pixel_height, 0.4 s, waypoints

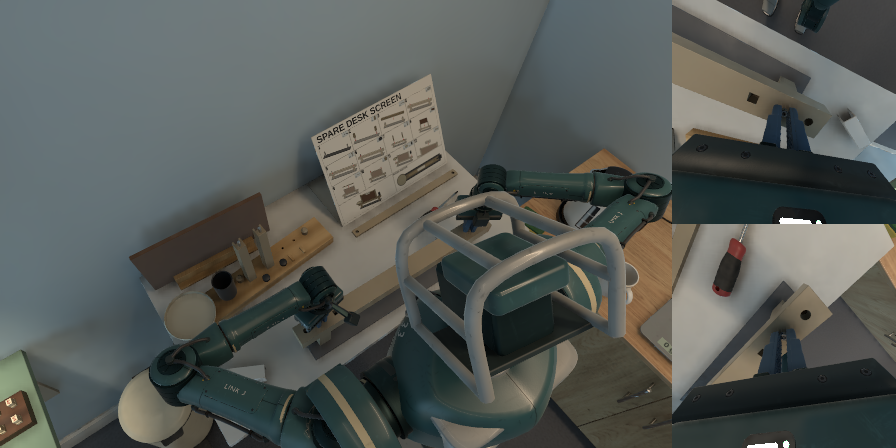R 356 1082 635, 0 100 0, 100 0 1, 9. L -37 1082 378, 0 100 0, -70 0 -72, 9. Base. Camera 1220, 0 86 51, 100 0 0

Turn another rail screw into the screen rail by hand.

R468226138500604500491 L319319138500603500491
